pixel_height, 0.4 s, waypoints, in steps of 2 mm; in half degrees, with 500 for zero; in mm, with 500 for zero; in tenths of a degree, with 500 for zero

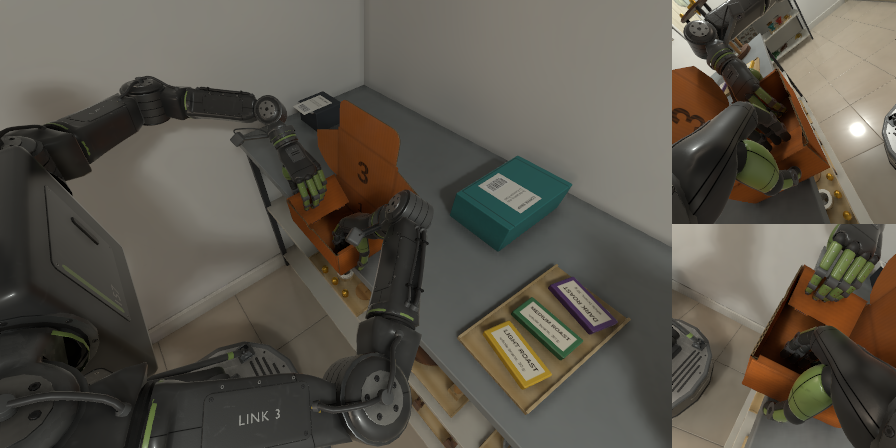R -11 588 414, -18 97 -14, -58 0 81, 62, tips 15 8 125, 21 85 125, 4 86 125, -13 86 122, -28 88 109. L -122 543 555, 5 99 -16, -59 16 80, 38, tips 15 -21 124, 21 -72 126, 4 -76 125, -13 -72 121, -28 -74 109. Base. Camera 1428, -5 75 65, 100 7 0

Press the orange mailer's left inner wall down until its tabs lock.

R350259413494501499499t500499500i500500500m499499500r496502501l500499500 L304205429505504526496t500495500i500498500m500500500r500500500l500508500 B500500500
